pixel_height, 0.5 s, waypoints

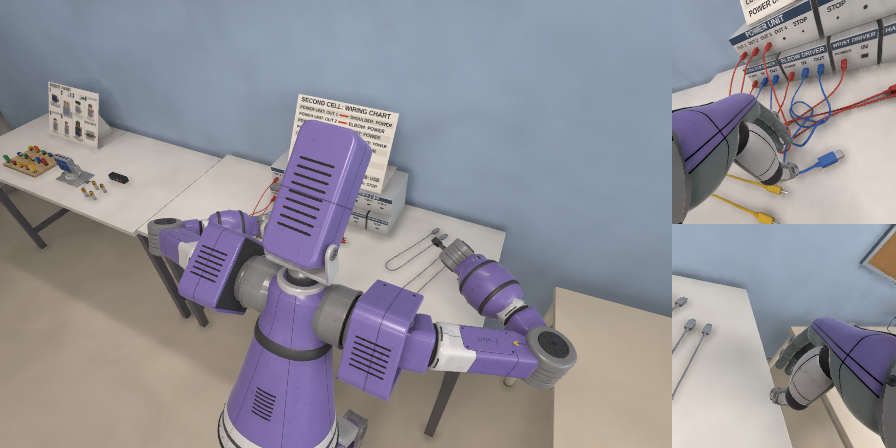R 365 921 710, -2 100 9, 90 -2 43, 25, tips 15 27 124, 24 67 125, 7 66 125, -10 41 66. L -227 1031 984, 11 99 3, 13 2 -99, 25, tips 15 -27 125, 24 -67 125, 6 -67 125, -10 -40 66. Base. Camera 1113, -2 69 72, 100 3 0

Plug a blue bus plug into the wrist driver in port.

R467278193500500500501t500500500i500499500m500500500r500500500 L293247042500500500501t500501499i500500500m500500500r500500499 B500500500
